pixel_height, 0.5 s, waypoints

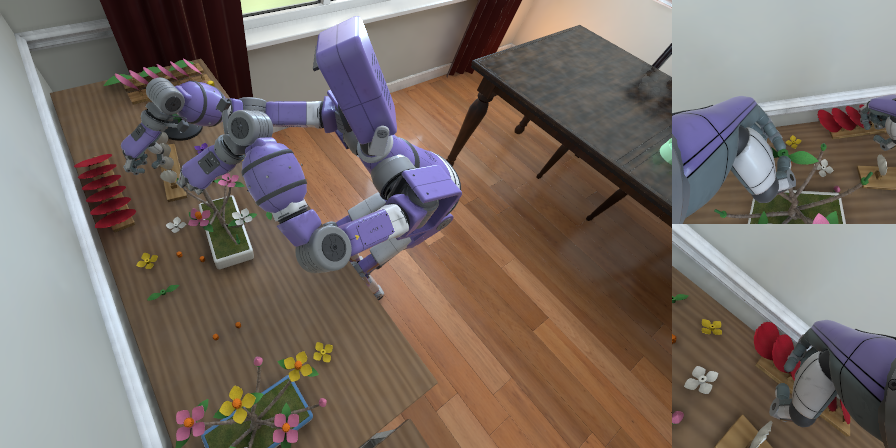R -448 766 660, -4 100 -4, -76 -5 -65, 9, tips 17 30 106, 17 65 108, 6 43 74, -10 40 66. L -261 649 542, -29 90 33, 71 -3 71, 1, tips 17 -34 106, 18 -57 108, 7 -44 70, -10 -41 63. Base. Camera 923, 9 83 56, 99 -11 0

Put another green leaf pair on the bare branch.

R148170157500500500499t500500500i500500500m500500500r500500499 L200184255500501500499t500499499i500502499m499500499r500500500
